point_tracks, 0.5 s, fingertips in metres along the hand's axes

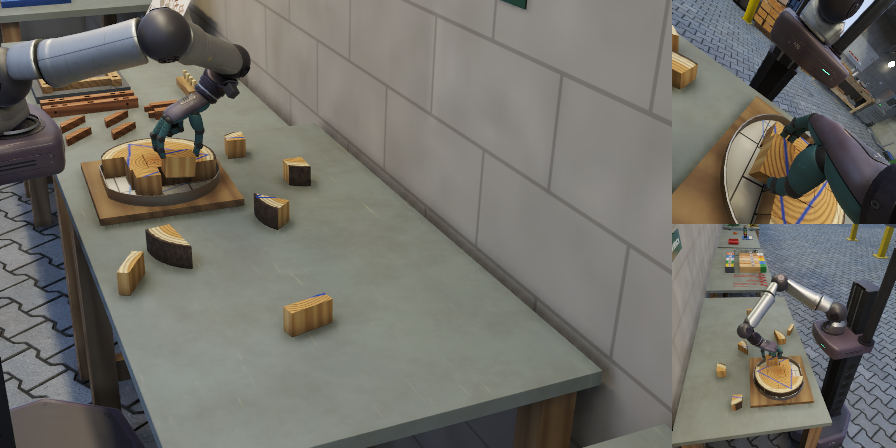R -353 -163 2120, -12 91 39, -93 4 -37, 61, tips 14 8 124, 24 85 125, 6 85 125, -10 43 56, -22 42 51. Base. Camera 892, 1 -90 -44
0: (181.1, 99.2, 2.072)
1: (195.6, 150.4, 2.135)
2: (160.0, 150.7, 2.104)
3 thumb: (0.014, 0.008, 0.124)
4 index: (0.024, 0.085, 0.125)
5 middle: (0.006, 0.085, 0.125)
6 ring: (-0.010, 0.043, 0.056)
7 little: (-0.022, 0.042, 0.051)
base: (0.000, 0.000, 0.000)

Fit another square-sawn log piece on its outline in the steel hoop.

0: (186.8, 112.4, 2.096)
1: (192.8, 163.9, 2.153)
2: (163.4, 161.4, 2.125)
3 thumb: (0.014, 0.007, 0.124)
4 index: (0.024, 0.086, 0.125)
5 middle: (0.006, 0.086, 0.125)
6 ring: (-0.010, 0.042, 0.056)
7 little: (-0.021, 0.041, 0.052)
